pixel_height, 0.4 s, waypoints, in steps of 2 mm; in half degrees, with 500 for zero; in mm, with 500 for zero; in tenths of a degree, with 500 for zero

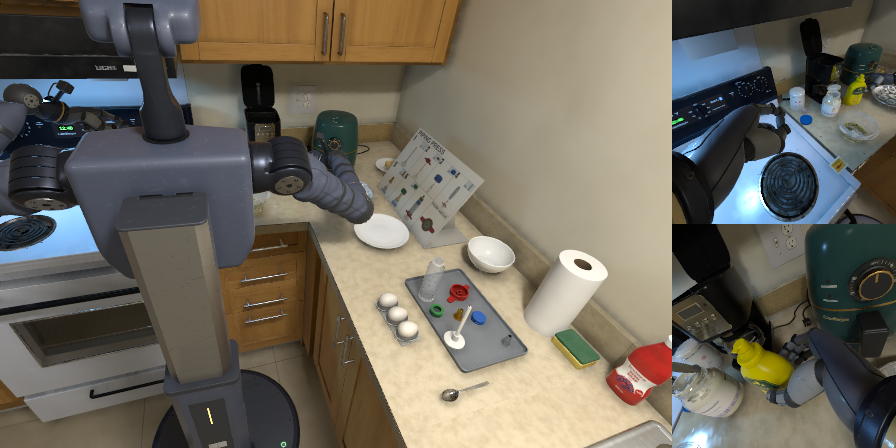R -97 702 1297, -84 54 10, 15 6 99, 55, tips 15 8 125, 21 78 125, 4 78 126, -12 78 122, -27 72 109. L -611 499 987, 53 85 8, 0 9 -100, 0, tips 33 -78 95, 29 -109 121, 5 -40 64, -10 -37 59, -22 -38 55. Base. Camera 1719, 5 61 79, 100 -9 0

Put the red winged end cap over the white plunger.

R301143556500496498525t500491500i500516500m500515500r500516500l500522498 L114138610t499499500i500500500m500500501r500500500l500500500
